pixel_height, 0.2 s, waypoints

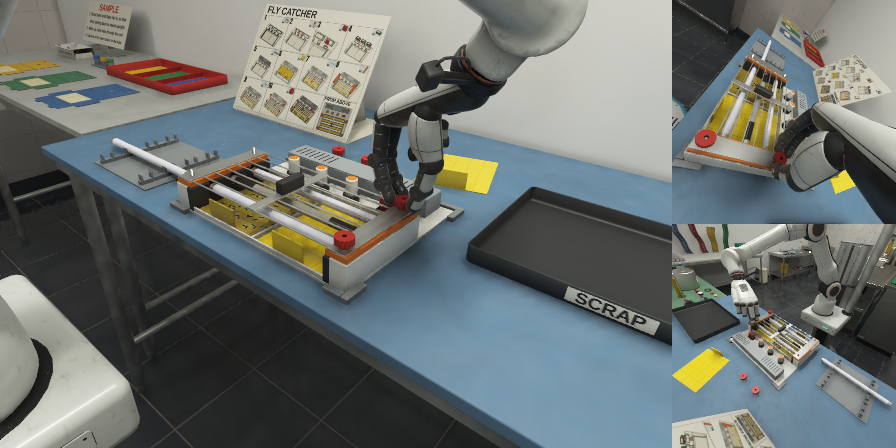R 103 297 592, 1 100 1, -55 0 84, 17, tips 21 47 176, 34 85 177, 9 86 178, -14 61 79, -31 59 72. Base. Camera 380, 1 50 86, 100 -1 0

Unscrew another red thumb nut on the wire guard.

R403195082499480502485t500513496i498494498m500495498r500500500l501500500 B500500500
